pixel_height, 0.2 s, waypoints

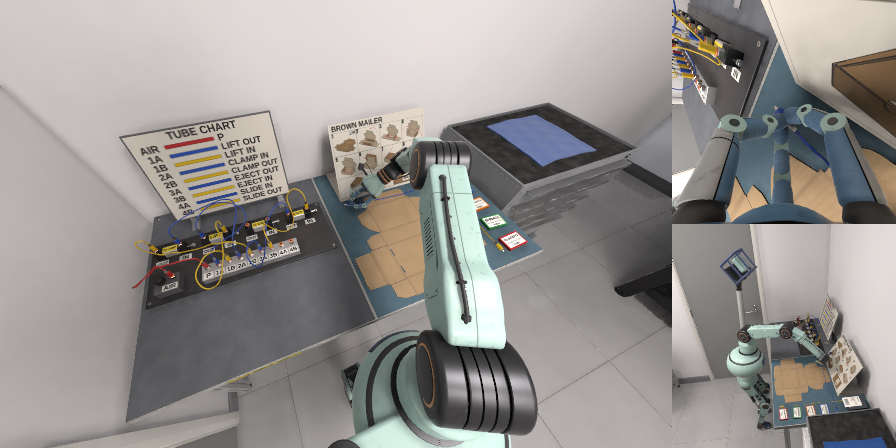R 63 676 619, -72 67 -18, 65 74 16, 1, tips 0 -4 140, 10 2 143, -10 2 143. Base. Head -20 53. Camera 709, 0 80 60, 100 0 0

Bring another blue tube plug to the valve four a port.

R351199048500500500526t500517487i468486472m532485471
